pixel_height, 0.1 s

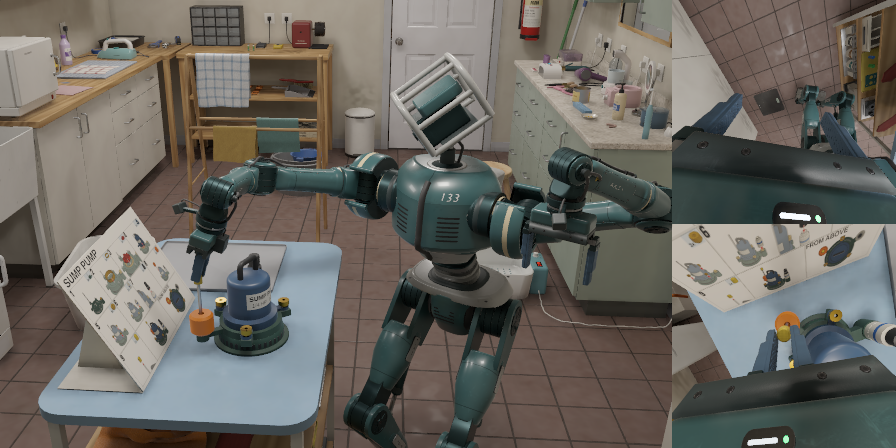R -313 721 1425, -28 96 5, 20 1 98, 19. L 425 606 1216, 0 100 0, -80 0 59, 110. Base. Camera 924, 0 39 92, 100 0 0

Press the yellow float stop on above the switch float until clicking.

R198278190502500498481 L554269318500500500500 B500500500
